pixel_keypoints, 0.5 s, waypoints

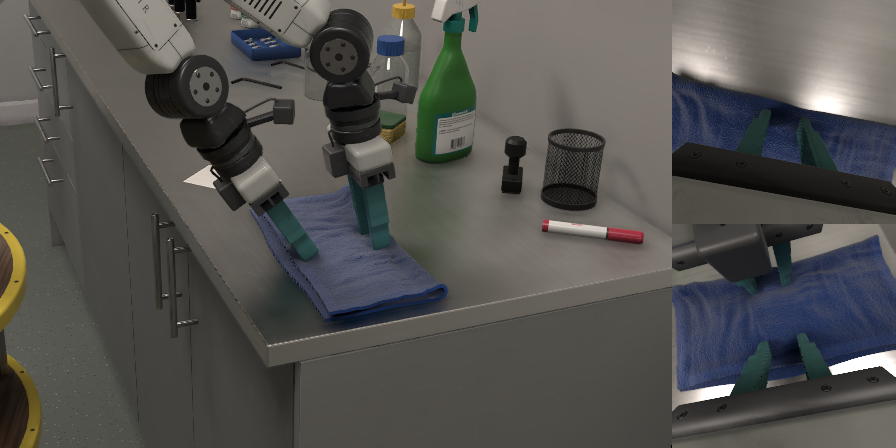R -46 22 1346, 49 69 54, 34 41 -84, 37. L 50 10 1384, 16 86 48, 34 41 -85, 37. Camera 1526, 3 -90 -43

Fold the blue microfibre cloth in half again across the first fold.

R416429501458516500470542503 L523392501544525502530500499
